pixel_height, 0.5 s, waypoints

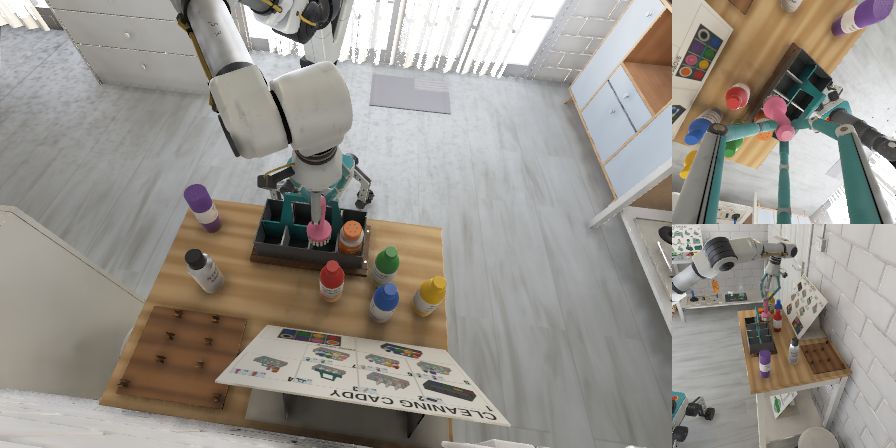R -18 517 377, 0 97 24, 2 -24 97, 23, tips 0 -17 198, 16 9 199, -15 9 199. Base. Camera 782, 3 84 54, 100 -3 0

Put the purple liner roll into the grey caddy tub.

R323213197501513499485t500518494i475486489m524486489 B500500500
